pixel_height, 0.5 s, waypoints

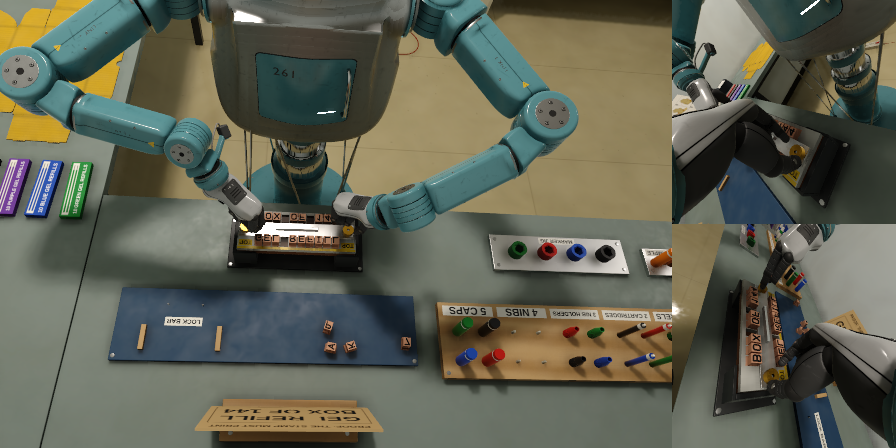R -96 917 467, -2 100 0, 81 1 -59, 15, tips 15 25 124, 16 69 126, 6 43 69. L 116 916 471, 1 100 -1, 88 -1 -47, 15, tips 16 -26 124, 16 -68 125, 6 -43 70. Base. Camera 1017, 9 89 46, 100 -10 0

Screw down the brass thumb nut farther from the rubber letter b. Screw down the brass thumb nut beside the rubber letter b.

R245221100500411499499t500499500i499499499m500501505 L347225102500411501501t500500500i500500500m500500504
